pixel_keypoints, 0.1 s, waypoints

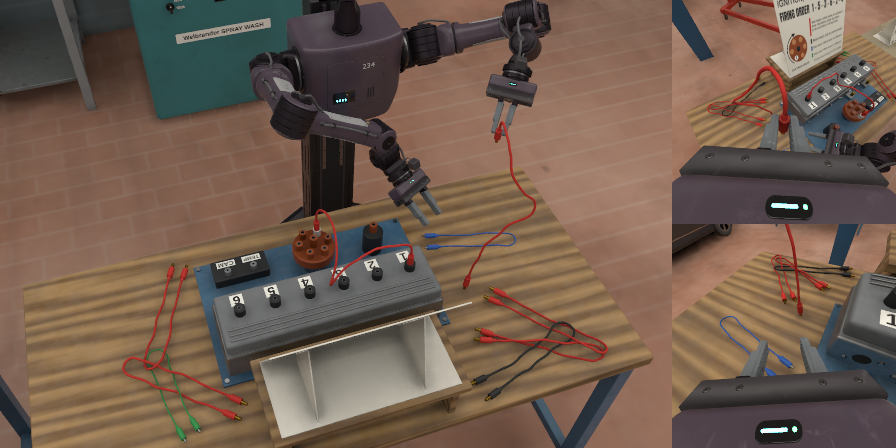R 256 -22 1967, 61 79 6, -66 55 -51, 46. L 391 -226 1734, -29 96 3, -93 -28 24, 14. Base. Camera 1590, 1 -65 -76

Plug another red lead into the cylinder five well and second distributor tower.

R592463498624513483606526484 L676286500657356499665359501 B500500499
